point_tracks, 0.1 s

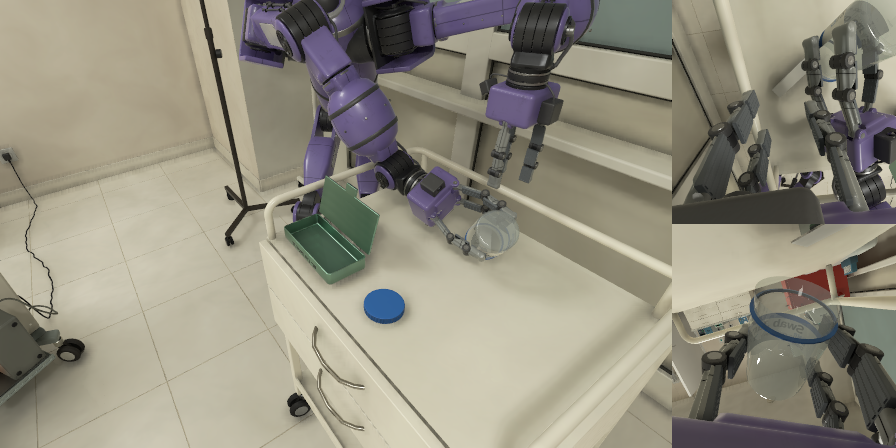R 279 22 708, 62 56 -55, 71 -70 9, 69. L 321 -99 746, 4 81 59, -78 40 -48, 50. Camera 1259, -4 -81 -59
0: (439.0, 200.2, 0.773)
1: (473.3, 252.7, 0.704)
2: (506.5, 218.3, 0.712)
10: (518.8, 109.2, 0.675)
11: (493.2, 177.2, 0.729)
12: (514.4, 164.9, 0.763)

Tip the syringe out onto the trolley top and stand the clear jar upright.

0: (438.4, 199.7, 0.769)
1: (474.9, 252.0, 0.706)
2: (504.4, 219.8, 0.707)
10: (518.9, 109.2, 0.675)
11: (493.3, 177.1, 0.729)
12: (514.4, 164.8, 0.763)
